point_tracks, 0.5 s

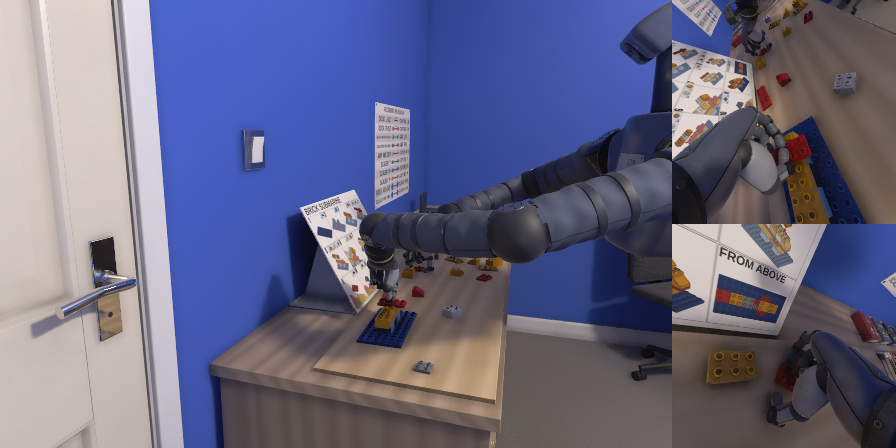R 266 152 1526, 1 98 19, -58 -15 80, 34, tips 17 13 109, 15 80 110, 6 44 74, -10 40 66, -21 39 60. L 128 184 1098, 1 98 19, -26 18 -95, 0, tips 18 -39 104, 19 -55 105, 6 -43 69, -10 -40 61, -21 -40 55. Base. Camera 440, -1 -98 -18
0: (417.9, 233.6, 1.503)
1: (423.0, 271.6, 1.504)
2: (411.1, 267.8, 1.547)
3: (0.017, 0.013, 0.109)
4: (0.015, 0.080, 0.110)
5: (0.006, 0.044, 0.074)
6: (-0.010, 0.040, 0.066)
7: (-0.021, 0.039, 0.060)
10: (390.4, 252.0, 1.076)
11: (389.2, 303.3, 1.089)
12: (390.5, 300.4, 1.108)
13: (0.018, -0.039, 0.104)
14: (0.019, -0.055, 0.105)
15: (0.006, -0.043, 0.069)
16: (-0.010, -0.040, 0.061)
17: (-0.021, -0.040, 0.055)
base: (0.000, 0.000, 0.000)

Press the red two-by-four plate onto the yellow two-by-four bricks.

0: (417.5, 233.6, 1.503)
1: (422.6, 271.6, 1.504)
2: (410.9, 267.9, 1.547)
5: (0.006, 0.043, 0.074)
10: (390.4, 252.2, 1.077)
11: (388.9, 304.2, 1.085)
12: (390.8, 300.0, 1.113)
13: (0.017, -0.028, 0.108)
14: (0.018, -0.062, 0.108)
15: (0.006, -0.043, 0.074)
16: (-0.010, -0.039, 0.066)
17: (-0.021, -0.039, 0.059)
